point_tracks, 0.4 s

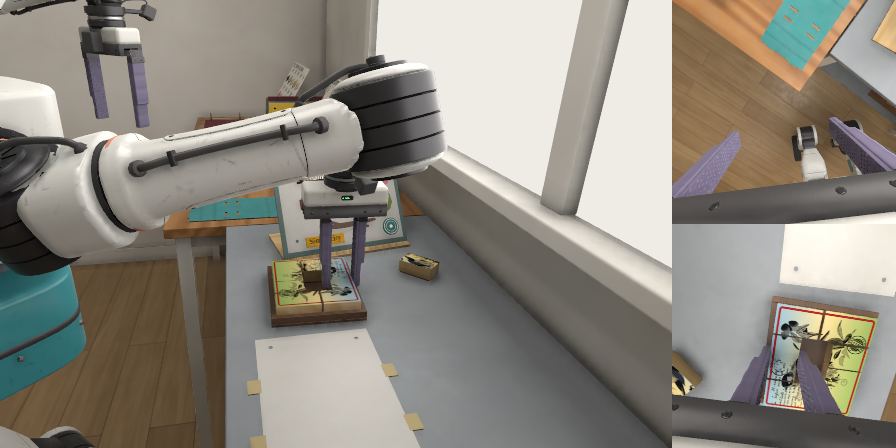R 8 91 781, -3 92 39, -98 4 -18, 38. L -432 -217 938, -3 92 39, 82 24 -51, 128. Base. Camera 422, 3 -92 -39
0: (342.5, 210.6, 0.734)
1: (356.5, 276.0, 0.786)
2: (322.7, 278.1, 0.776)
10: (110.6, 52.1, 0.891)
11: (142.8, 120.1, 0.900)
12: (99.5, 111.2, 0.976)
base: (0.000, 0.000, 0.000)

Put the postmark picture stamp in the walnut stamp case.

0: (342.6, 210.7, 0.735)
1: (361.1, 275.7, 0.788)
2: (318.5, 278.5, 0.775)
10: (110.8, 52.2, 0.891)
11: (142.9, 120.2, 0.900)
12: (99.6, 111.2, 0.976)
